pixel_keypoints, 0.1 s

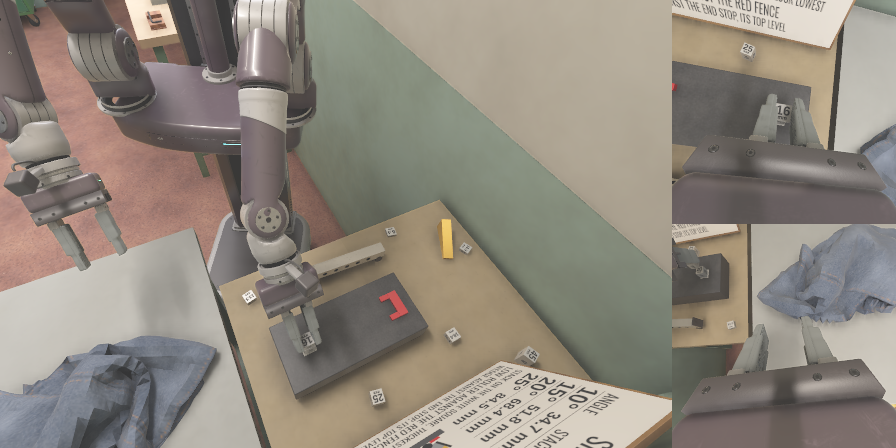R -378 49 561, 32 91 28, -86 40 -32, 46. L -50 195 591, 26 92 28, -89 34 -29, 21. Base. Camera 701, 4 -59 -81

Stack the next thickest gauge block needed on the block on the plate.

R226439500 L448576501464673506475665496 B500500500
